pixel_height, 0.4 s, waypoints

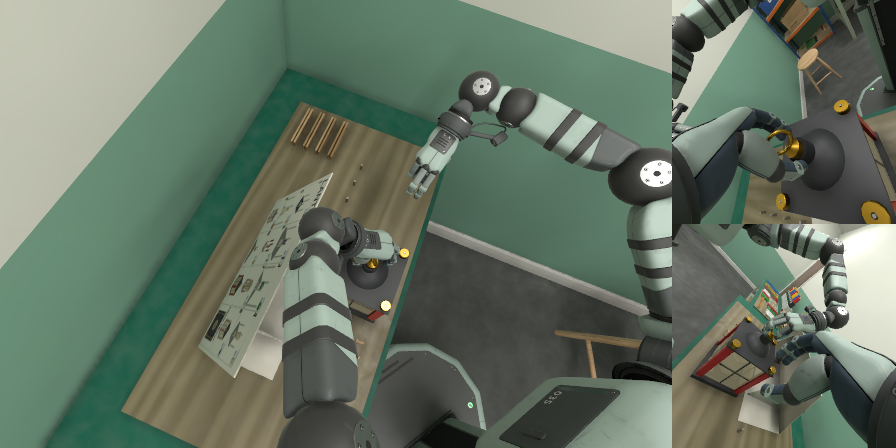R 222 590 335, -19 95 -24, -57 -31 -76, 40, tips 12 13 104, 20 65 105, 5 65 105, -8 34 55. L 128 644 188, 7 100 1, -99 7 -13, 41, tips 12 -12 104, 20 -66 105, 5 -66 105, -9 -34 55. Base. Camera 880, 8 92 38, 100 -8 0

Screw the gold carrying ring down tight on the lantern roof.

R419184290500500499499t500500500i500500500m500500500r499500500 L371260236501447500501t499500500i500500500m500500500r500500500 B500500500
